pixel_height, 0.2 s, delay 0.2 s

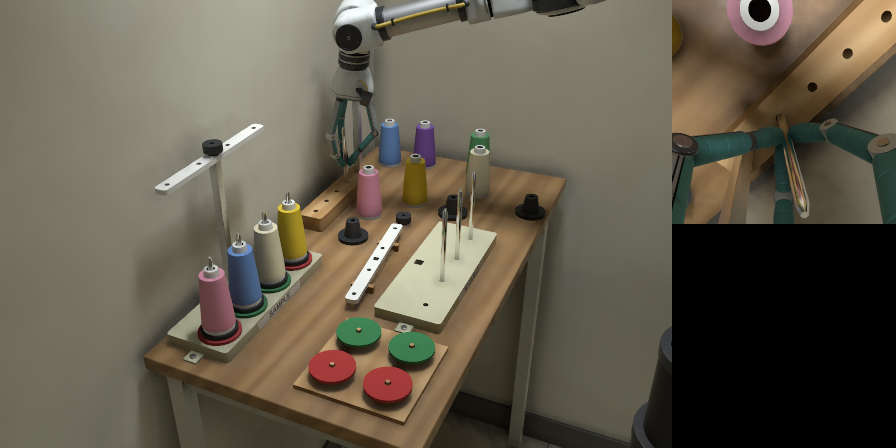R -3 632 1367, -10 99 6, -97 -11 21, 4, tips 0 -7 199, 9 5 200, -7 4 199. Base. Camera 714, -2 50 87, 100 4 0

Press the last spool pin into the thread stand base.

R345158083500500500496t500507497i489494495m510495496 B500500500
